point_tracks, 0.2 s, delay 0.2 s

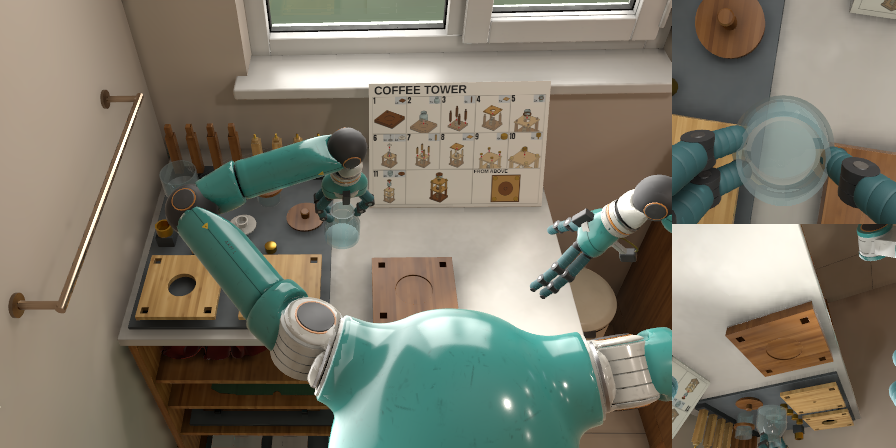R 388 61 1195, -48 43 76, -35 70 -62, 126, tips 0 -75 146, 12 74 147, -12 74 147. L 14 -26 1382, -3 47 88, 100 -6 6, 42, tips 0 31 145, 12 -30 147, -12 -27 147. Base. Camera 1971, -4 -68 -74
0: (599.4, 228.5, 1.103)
1: (553.5, 228.3, 1.240)
2: (541.4, 287.2, 1.149)
3: (0.000, -0.075, 0.146)
4: (0.012, 0.074, 0.147)
5: (-0.012, 0.074, 0.147)
10: (343.9, 180.7, 1.277)
11: (356.4, 210.0, 1.384)
12: (327.0, 211.7, 1.380)
13: (0.000, 0.031, 0.145)
14: (0.012, -0.030, 0.147)
15: (-0.012, -0.027, 0.147)
base: (0.000, 0.000, 0.000)

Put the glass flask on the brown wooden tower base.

0: (599.5, 228.5, 1.103)
1: (553.6, 228.3, 1.240)
2: (541.5, 287.2, 1.149)
10: (384.9, 210.8, 1.247)
11: (391.0, 237.5, 1.355)
12: (368.4, 239.7, 1.352)
13: (0.000, 0.015, 0.141)
14: (0.012, -0.015, 0.144)
15: (-0.012, -0.014, 0.144)
